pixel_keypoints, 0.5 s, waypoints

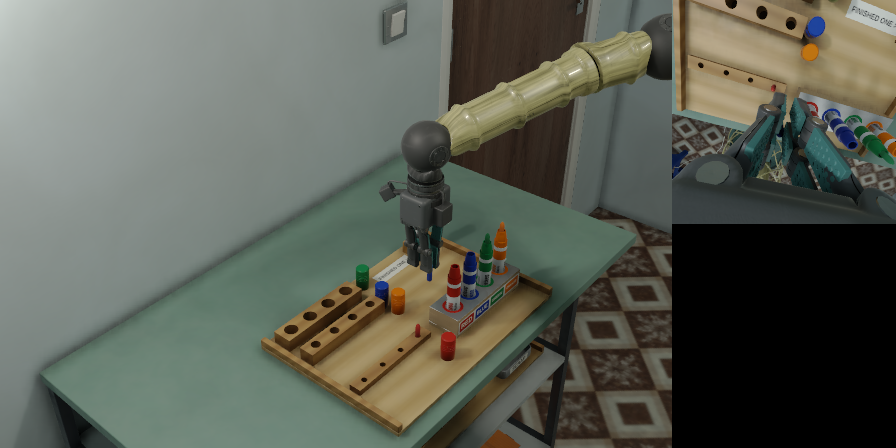R 159 62 1540, 3 83 56, 67 -43 60, 8. Camera 1105, -3 -83 -56

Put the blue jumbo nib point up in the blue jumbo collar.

R627424534621511533627503531
